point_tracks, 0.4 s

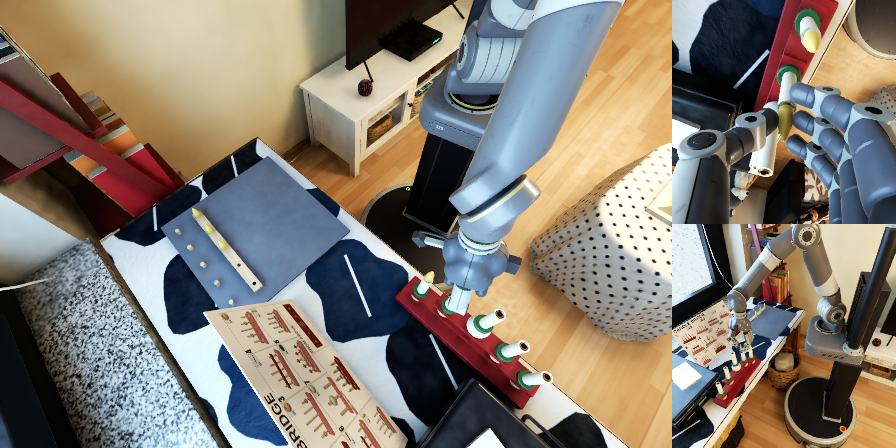R 252 130 610, 19 61 77, 48 -74 47, 13, tips 0 -17 175, 30 14 177, 0 19 179, -30 14 177. Base. Camera 831, -4 -50 -87
0: (472.1, 257.4, 0.518)
1: (460.3, 296.2, 0.603)
2: (465.0, 282.1, 0.618)
3: (0.000, -0.017, 0.175)
4: (0.030, 0.014, 0.177)
5: (0.000, 0.019, 0.179)
6: (-0.030, 0.014, 0.177)
base: (0.000, 0.000, 0.000)

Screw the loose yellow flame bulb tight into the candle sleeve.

0: (471.8, 256.8, 0.519)
1: (461.6, 293.1, 0.606)
2: (463.6, 284.3, 0.616)
3: (0.000, -0.016, 0.175)
4: (0.030, 0.013, 0.177)
5: (0.000, 0.018, 0.179)
